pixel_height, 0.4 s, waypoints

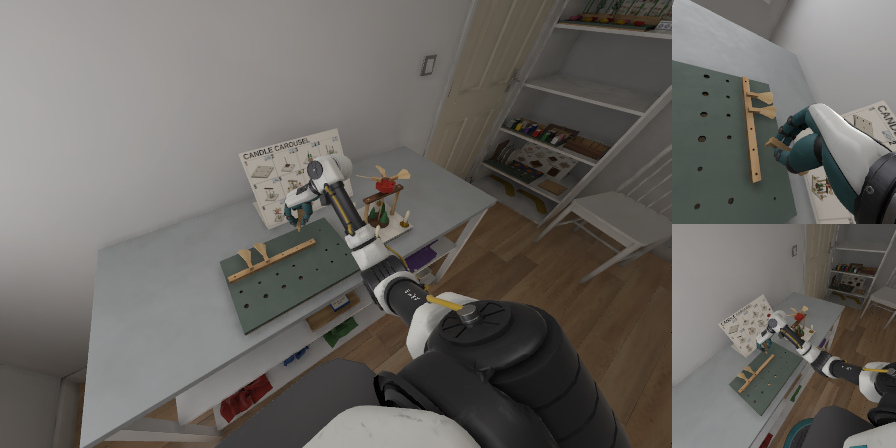R -110 525 514, -5 100 -2, -100 -5 4, 7, tips 15 36 123, 23 58 125, 6 57 125, -10 41 57, -22 41 52. Base. Head -36 45. Camera 683, 1 72 69, 100 -2 0

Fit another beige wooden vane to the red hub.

R330201214501564500493t501516494i499491497m499491496r500502499l500501500 B500500500
